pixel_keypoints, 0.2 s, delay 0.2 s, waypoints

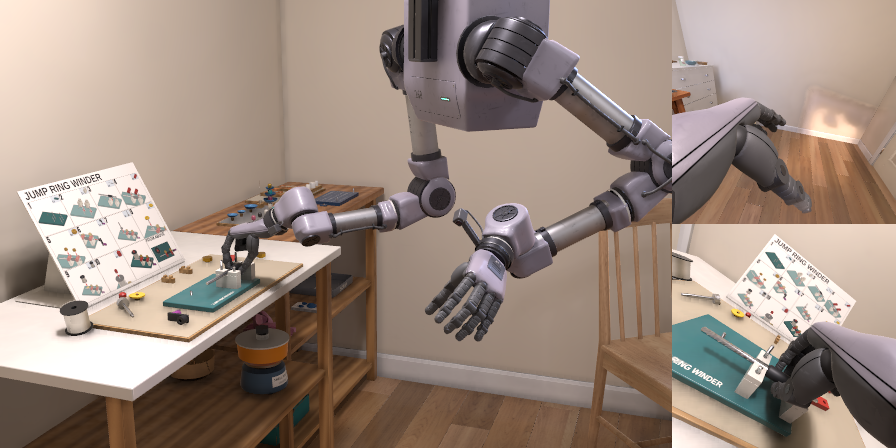R -238 100 1934, -29 91 29, -88 -38 28, 16, tips 15 30 124, 22 61 126, 5 61 126, -12 43 56, -28 41 50. L 164 145 1306, -69 72 -1, -8 -6 99, 96, tips 15 12 123, 26 -105 124, 5 -106 125, -16 -106 122, -40 -102 103. Base. Camera 619, -2 -97 -24

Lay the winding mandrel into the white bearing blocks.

R414469498410544497393532499t500493500i501507500m500508500r500498505l500499504 L652553500 B500500500
